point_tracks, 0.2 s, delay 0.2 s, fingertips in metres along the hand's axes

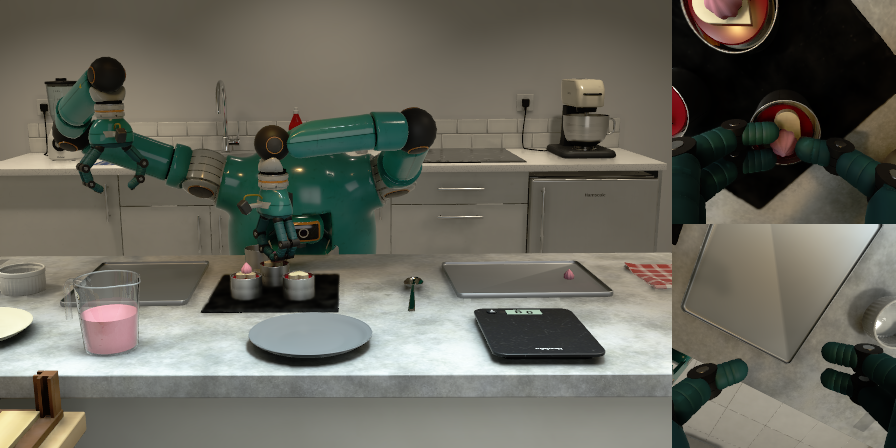R -461 -74 1632, 2 98 20, -83 12 -54, 55, tips 0 -36 135, 12 36 135, -12 36 135. L -124 71 1580, 0 98 21, -61 -16 77, 12, tips 0 17 130, 12 -12 131, -12 -13 131. Base. Camera 448, -1 -98 -21
0: (110.0, 130.1, 1.608)
1: (131.6, 186.0, 1.652)
2: (96.4, 189.6, 1.612)
3 thumb: (0.000, -0.036, 0.135)
4 index: (0.012, 0.036, 0.135)
5 middle: (-0.012, 0.036, 0.135)
10: (272.7, 199.8, 1.556)
11: (269.5, 256.7, 1.593)
12: (278.3, 259.8, 1.568)
13 thumb: (0.000, 0.017, 0.130)
14 index: (0.012, -0.012, 0.131)
15 middle: (-0.012, -0.013, 0.131)
base: (0.000, 0.000, 0.000)

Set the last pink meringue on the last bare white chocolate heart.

10: (274.8, 192.4, 1.552)
11: (269.6, 248.9, 1.595)
12: (282.5, 253.3, 1.559)
13 thumb: (0.000, 0.023, 0.130)
14 index: (0.012, -0.021, 0.131)
15 middle: (-0.012, -0.021, 0.131)
